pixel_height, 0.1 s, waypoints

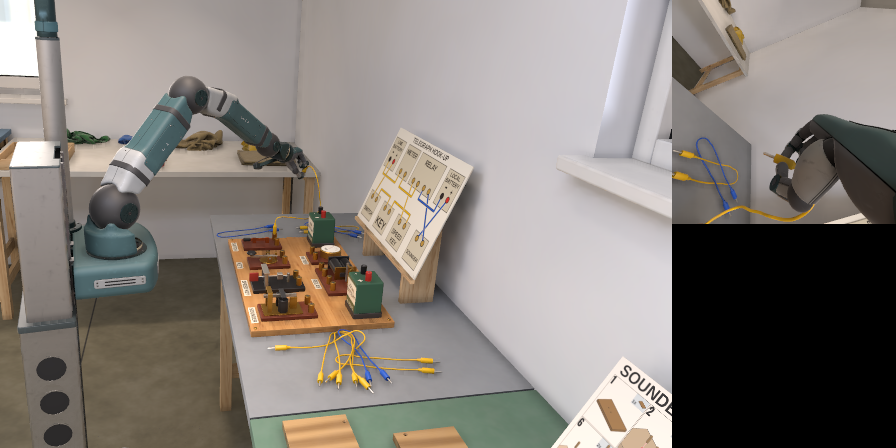R -66 522 1968, 53 81 25, 17 -39 91, 0, tips 18 36 105, 18 57 108, 6 45 62. Base. Camera 755, 2 33 94, 100 -7 0

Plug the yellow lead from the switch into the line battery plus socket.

R306175233496497493501t502510495i503489494m500500500 B500500500
